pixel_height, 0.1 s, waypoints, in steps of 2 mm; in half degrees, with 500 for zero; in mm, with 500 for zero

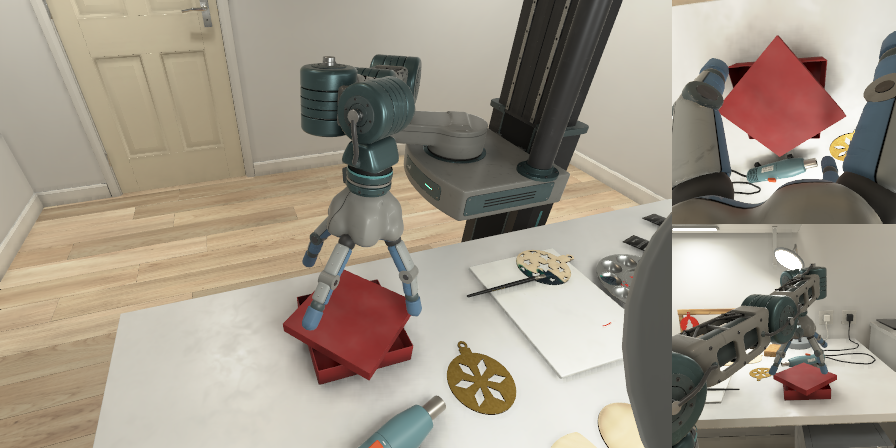R 30 419 421, -6 99 -9, 84 0 -55, 160, tips 0 -93 158, 124 0 138, 0 93 158, -124 0 138. Camera 1287, -1 59 80, 100 1 0

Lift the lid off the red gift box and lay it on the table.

R355295421498501501500t500500500i500500500m500500500r500500500
